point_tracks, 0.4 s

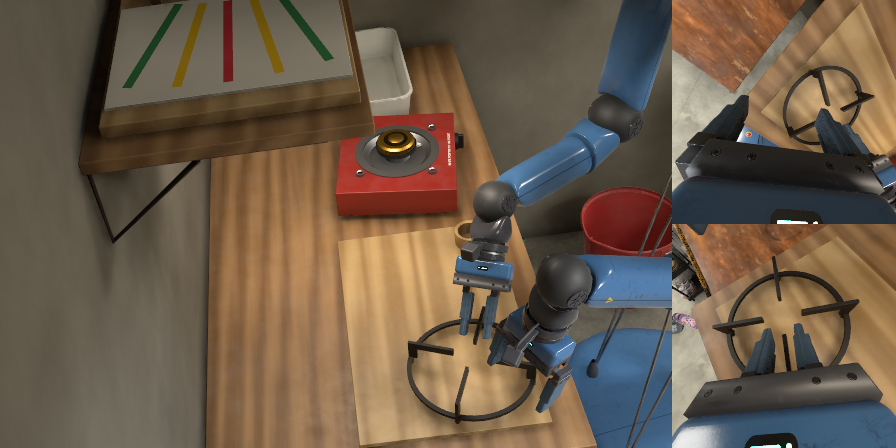R 241 183 1588, -15 99 -2, -94 -14 30, 29. L 283 238 1413, -13 72 68, -61 -60 52, 94. Base. Camera 1291, -10 -74 -66
0: (484.9, 260.2, 1.590)
1: (488.7, 331.5, 1.581)
2: (460.8, 326.6, 1.595)
10: (541.6, 327.8, 1.331)
11: (493.5, 353.3, 1.442)
12: (546.8, 404.1, 1.383)
base: (0.000, 0.000, 0.000)

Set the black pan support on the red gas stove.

0: (485.0, 265.1, 1.598)
1: (488.8, 336.1, 1.588)
2: (461.0, 331.2, 1.603)
10: (541.6, 327.6, 1.331)
11: (493.5, 353.1, 1.442)
12: (546.8, 403.9, 1.383)
